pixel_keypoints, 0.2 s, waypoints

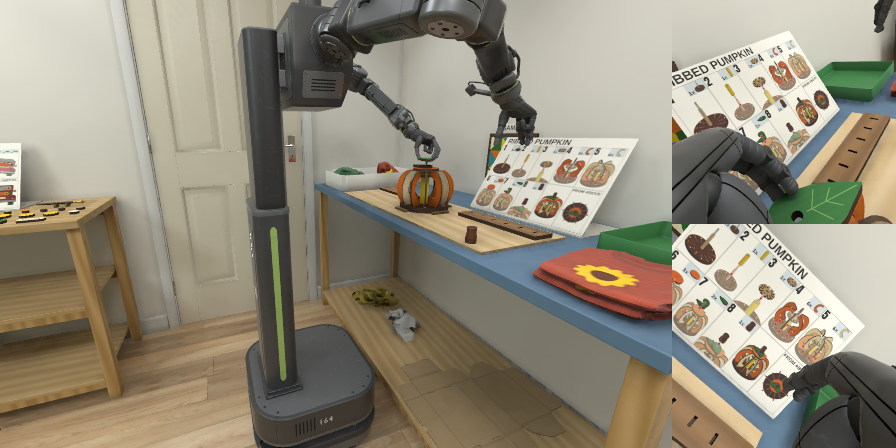R 457 -214 815, 1 96 28, 94 -11 33, 81, tips 12 -10 103, 20 89 104, 5 89 105, -8 33 55, -18 33 50. L 337 -248 1152, -1 97 -22, -97 4 22, 37, tips 13 -10 104, 20 -58 105, 5 -62 106, -9 -36 47, -18 -35 43. Base. Camera 1088, -1 -96 -28

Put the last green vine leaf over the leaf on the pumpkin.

R680302500659377502686376498t500508501i500494501m500494500r500500500l500500500 L588355500584400499596399502t500485498i500504500m500510497r500501500l501501500 B500500500
